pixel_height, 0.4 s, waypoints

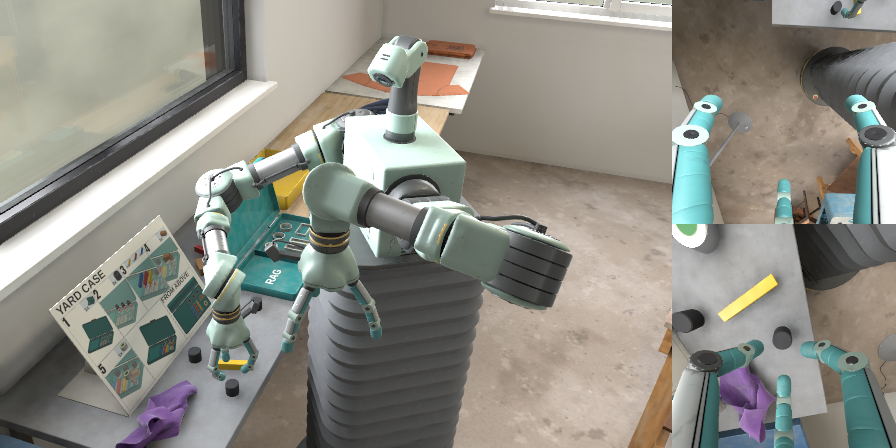R -203 993 1001, 0 100 0, 46 0 -89, 47, tips 0 -35 147, 26 15 147, -26 15 147. L 8 632 746, 0 100 0, -26 0 97, 142, tips 0 82 147, 71 -41 147, -71 -41 147. Base. Camera 1079, 2 52 86, 100 -4 0

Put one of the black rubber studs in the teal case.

R230370074500500500475t500513496i485492494m515492494 L325320447500500500500 B500500500
